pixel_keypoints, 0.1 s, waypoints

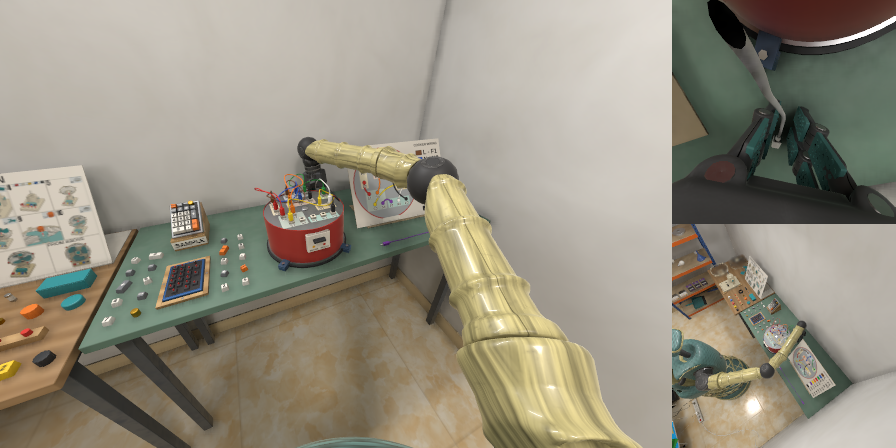R -67 -85 958, 15 85 50, -94 -4 35, 21. Base. Head -18 34. Camera 491, 0 -83 -56

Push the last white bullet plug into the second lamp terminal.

R478430502 B500500500 E502501
